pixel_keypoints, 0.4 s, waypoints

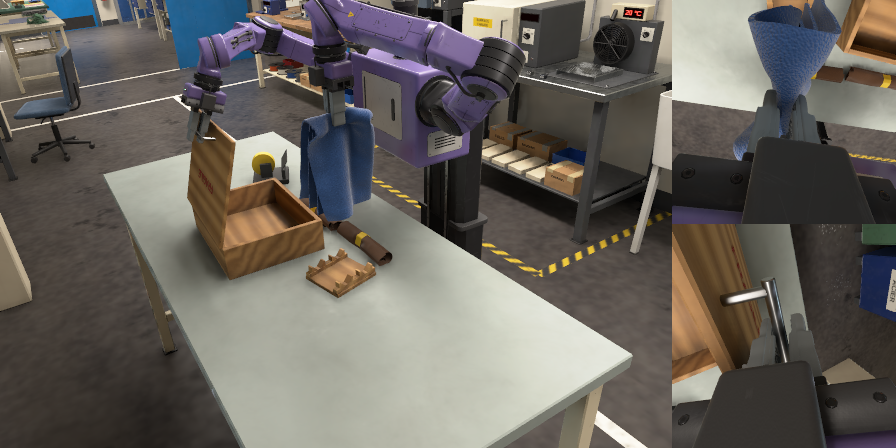R -351 -219 1345, -28 92 26, -84 -11 -54, 14. L -1 -224 1140, 8 87 48, -49 -39 78, 13. Base. Camera 1644, -8 -87 -48

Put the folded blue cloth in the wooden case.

R345301481347374485337375489 L494255500496339498502343502 B500500500
